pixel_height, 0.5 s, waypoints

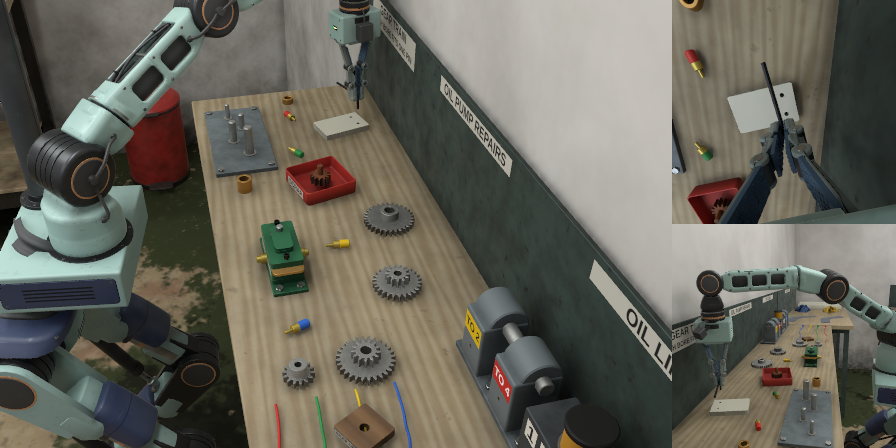R 42 720 1467, 3 100 -5, 87 0 49, 4. Base. Camera 814, 0 60 80, 100 0 0

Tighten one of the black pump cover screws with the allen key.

R339096131501485501496 B500500500
